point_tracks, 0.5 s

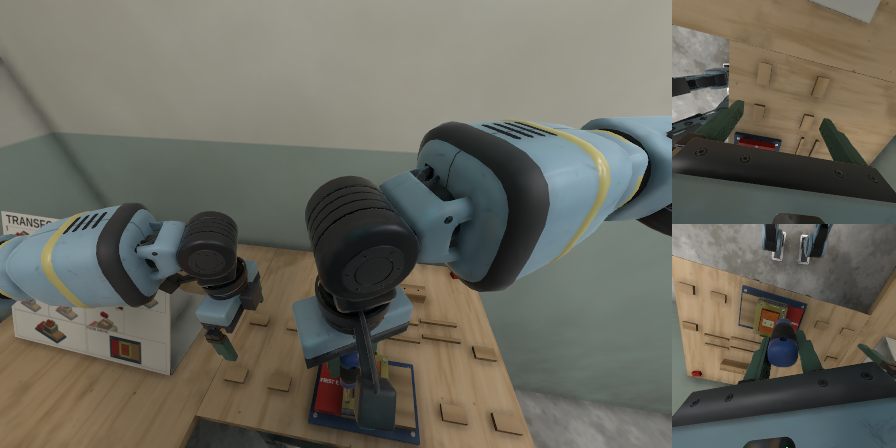R 17 173 307, 1 79 61, -94 22 -26, 33. L -175 191 461, 0 78 62, 15 -61 78, 106. Head 0 38. Camera 565, 0 -79 -62
0: (351.5, 303.2, 0.233)
1: (367.3, 350.5, 0.314)
2: (329.1, 365.6, 0.300)
10: (227.1, 283.0, 0.386)
11: (257.5, 294.6, 0.510)
12: (227.7, 356.7, 0.412)
head: (0.000, 0.665)

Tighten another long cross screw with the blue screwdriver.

0: (351.7, 300.3, 0.230)
1: (356.5, 357.5, 0.302)
2: (340.8, 354.9, 0.305)
10: (226.9, 282.8, 0.386)
11: (257.4, 294.4, 0.509)
12: (227.6, 356.5, 0.411)
